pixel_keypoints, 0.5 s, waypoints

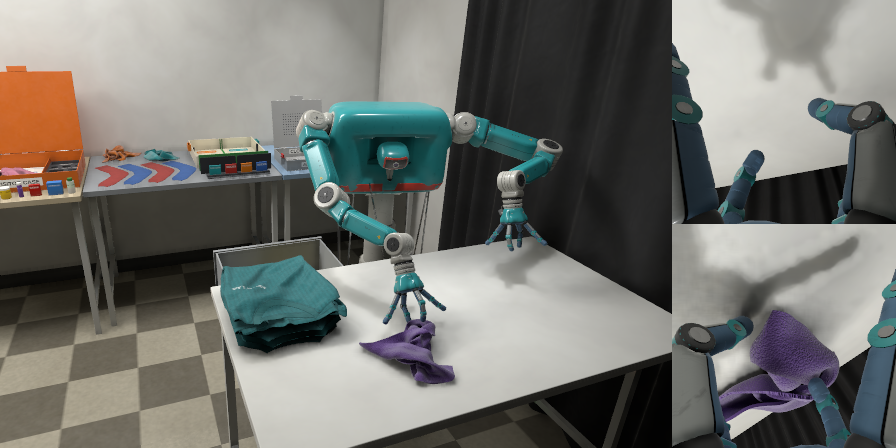R 223 265 1391, 19 97 -18, 32 -23 -92, 69, tips 0 -41 123, 95 0 110, 0 41 123, -92 0 112. L 590 72 1627, 9 99 7, 64 -11 76, 56, tips 0 35 123, 94 0 111, 0 -35 123, -93 0 112. Base. Camera 1615, 3 -92 -39

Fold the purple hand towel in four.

R570580498574644490583641507t500515497i498500501m500479496r499500498 L675477500681529502672534498t500500500i503500497m500500500r497500497 B500500500
